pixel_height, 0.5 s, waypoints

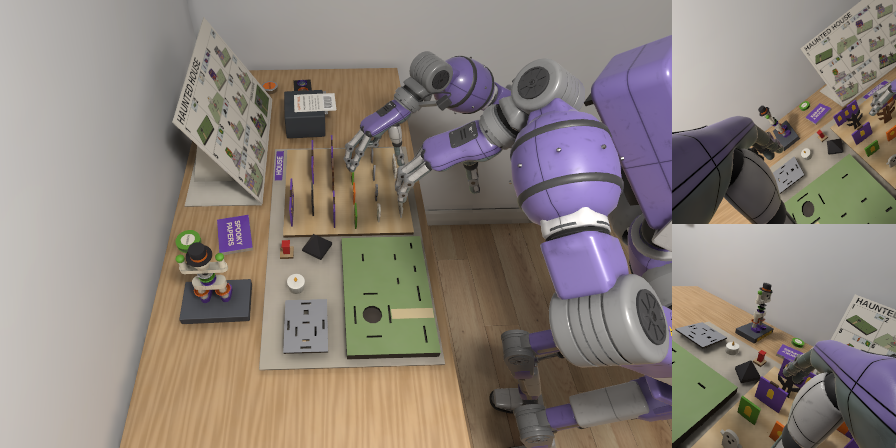R 91 738 760, -6 95 -31, -96 -14 -25, 96, tips 15 -12 123, 23 106 124, 6 106 125, -10 40 66. L 168 562 525, 0 100 0, 100 0 -4, 96, tips 15 12 123, 21 -106 124, 4 -106 125, -13 -107 122. Base. Camera 887, 0 78 62, 100 0 0

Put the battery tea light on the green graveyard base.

R357178175519514487500t500500500i500500500r500500500 L438185325500500500500 B500500500
